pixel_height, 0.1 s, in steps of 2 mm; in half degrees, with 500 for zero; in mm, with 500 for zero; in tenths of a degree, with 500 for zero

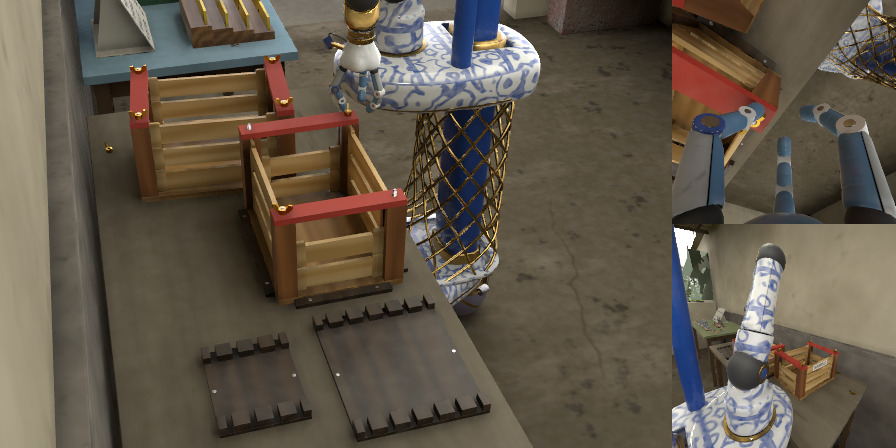R 52 945 1734, -1 100 0, 94 1 34, 46, tips 0 -34 147, 25 15 147, -25 15 147. Base. Camera 1953, 0 59 80, 100 0 0

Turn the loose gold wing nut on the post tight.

R366103504500500500497t500505499i500500500m501499500 B500500500
